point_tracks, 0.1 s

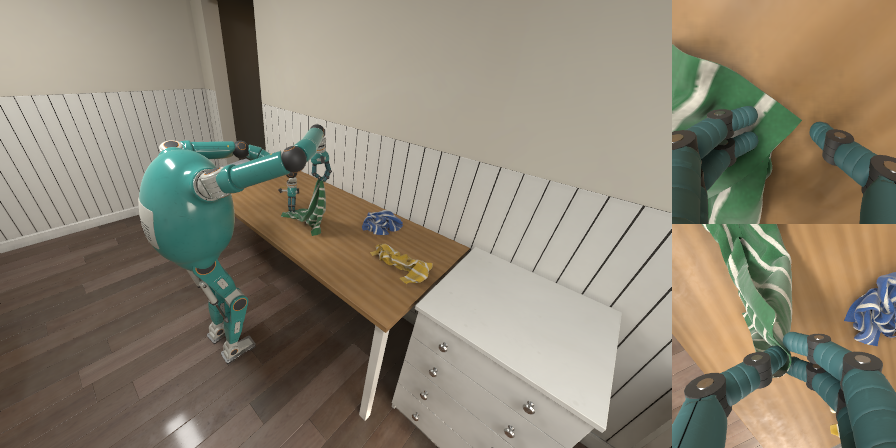R -68 -229 1406, 7 78 62, 92 -29 27, 0, tips 0 -6 144, 12 7 145, -12 7 146. L -269 -102 1757, -3 86 52, 4 -51 86, 42, tips 0 30 146, 12 -29 147, -12 -29 146. Base. Camera 1666, 5 -85 -52
0: (318.8, 155.2, 1.332)
1: (319.5, 177.9, 1.404)
2: (323.2, 176.9, 1.409)
3: (0.000, -0.006, 0.144)
4: (0.012, 0.007, 0.145)
5: (-0.012, 0.007, 0.146)
10: (291.3, 189.2, 1.696)
11: (293.0, 204.5, 1.784)
12: (291.3, 209.1, 1.731)
13: (0.000, 0.030, 0.146)
14: (0.012, -0.029, 0.147)
15: (-0.012, -0.029, 0.146)
base: (0.000, 0.000, 0.000)

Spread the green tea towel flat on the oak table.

3: (0.000, 0.003, 0.139)
4: (0.012, 0.001, 0.143)
5: (-0.012, -0.001, 0.143)
10: (291.3, 189.7, 1.697)
11: (293.0, 204.9, 1.786)
12: (291.3, 209.5, 1.733)
